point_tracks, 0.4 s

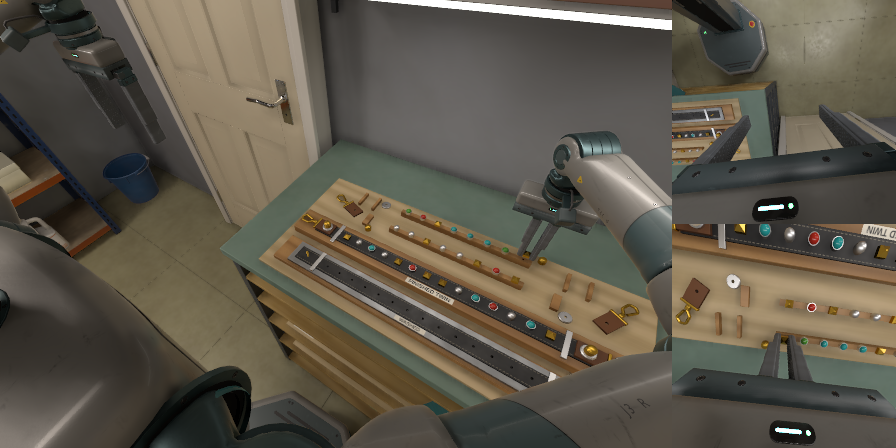R 424 60 716, 8 67 74, -82 -38 43, 13. L -412 -198 669, 8 67 74, -85 -33 40, 128. Base. Camera 666, -8 -66 -74
0: (549.6, 212.9, 0.627)
1: (535.5, 253.6, 0.708)
2: (519.5, 247.3, 0.723)
10: (98.9, 67.7, 0.580)
11: (114.1, 119.7, 0.699)
12: (157.9, 135.3, 0.640)
base: (0.000, 0.000, 0.000)

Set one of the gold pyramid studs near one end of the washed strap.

0: (561.5, 235.8, 0.553)
1: (540.6, 276.6, 0.638)
2: (529.7, 272.1, 0.647)
10: (98.6, 68.0, 0.580)
11: (113.9, 120.0, 0.698)
12: (157.7, 135.5, 0.639)
